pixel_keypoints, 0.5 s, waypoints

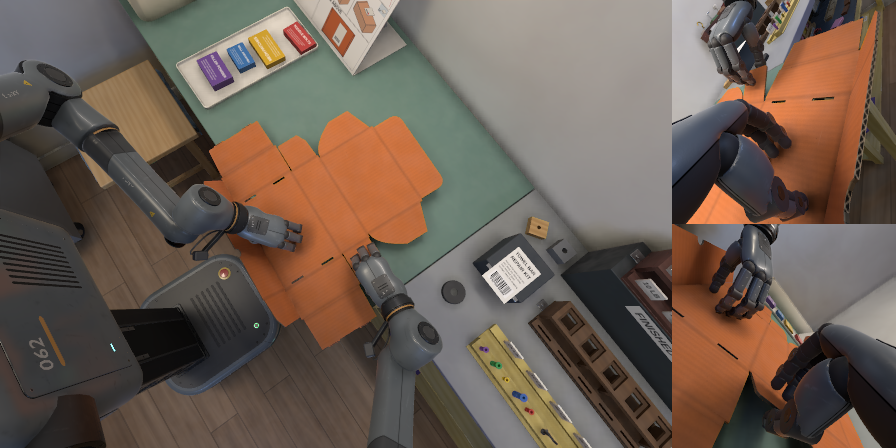R 62 84 763, -8 -27 96, -51 -81 -27, 20, tips 17 18 124, 24 57 125, 6 53 125, -13 55 121. L -138 37 802, 9 14 99, -97 -22 12, 52, tips 17 -12 124, 27 -81 125, 6 -80 124, -16 -81 121. Base. Camera 1595, 6 -23 -97

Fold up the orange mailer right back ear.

R539524516525541505520529521t501521496i500490497m500495497r500493499 L437505521430516510456525521t502498500i500501500m500501501r500500500 B500500500
